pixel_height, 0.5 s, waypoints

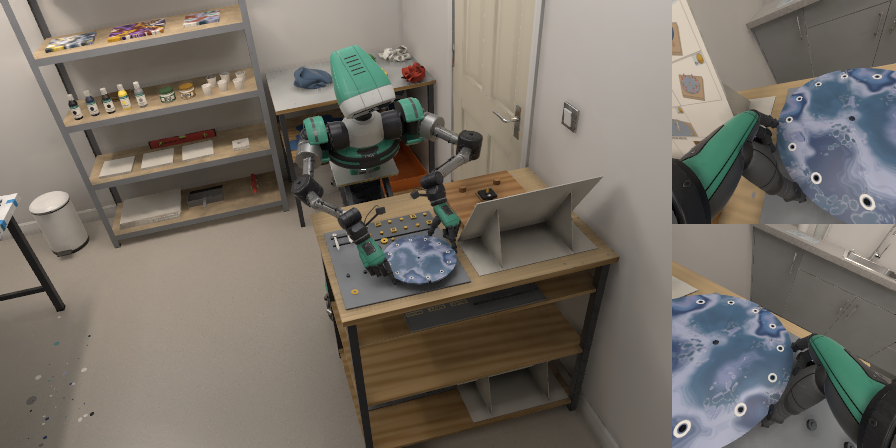R 27 1220 1376, 32 94 11, 31 1 -95, 73, tips 14 -12 123, 14 107 123, 6 44 74, -10 40 66, -22 39 60. L 226 1212 1486, -21 96 -17, -64 0 77, 72, tips 14 11 123, 15 -108 123, 6 -43 74, -10 -40 66, -21 -40 59. Base. Camera 1246, -7 59 81, 99 12 0

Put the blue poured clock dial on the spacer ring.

R387263051500500500485t505501501i506495503m500500500r500500500l500500500 L439237059500501500484t507497501i505506503m500500500r500500500l499500499 B500500500
